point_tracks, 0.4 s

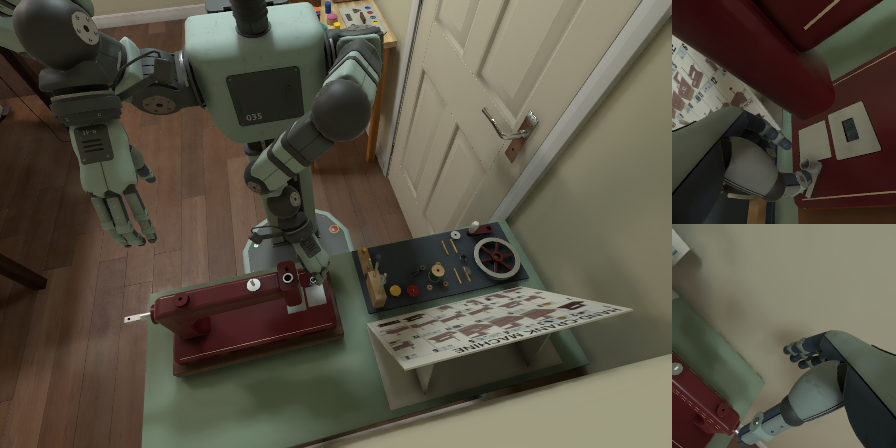R -249 -24 453, 0 53 85, 24 82 -51, 81, tips 13 -10 103, 18 89 104, 3 90 105, -11 90 102. L -56 122 807, -1 58 81, -66 -61 43, 18, tips 13 -18 104, 13 -60 105, 6 -37 62, -8 -34 55. Base. Camera 849, 0 -53 -85
0: (92.3, 137.1, 0.351)
1: (148.6, 175.8, 0.479)
2: (145.2, 236.6, 0.427)
3: (0.013, -0.010, 0.103)
4: (0.018, 0.089, 0.104)
5: (0.003, 0.090, 0.105)
6: (-0.011, 0.090, 0.102)
10: (308.7, 248.1, 0.710)
11: (306.3, 269.3, 0.815)
12: (316.5, 280.1, 0.799)
13: (0.013, -0.018, 0.104)
14: (0.013, -0.060, 0.105)
15: (0.006, -0.037, 0.062)
16: (-0.008, -0.034, 0.055)
base: (0.000, 0.000, 0.000)

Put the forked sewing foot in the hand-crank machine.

0: (92.8, 137.1, 0.351)
1: (148.9, 175.8, 0.479)
2: (145.5, 236.6, 0.427)
10: (321.8, 243.1, 0.704)
11: (307.0, 265.5, 0.804)
12: (315.0, 278.8, 0.787)
13: (0.013, -0.018, 0.105)
15: (0.005, -0.037, 0.062)
16: (-0.008, -0.034, 0.054)
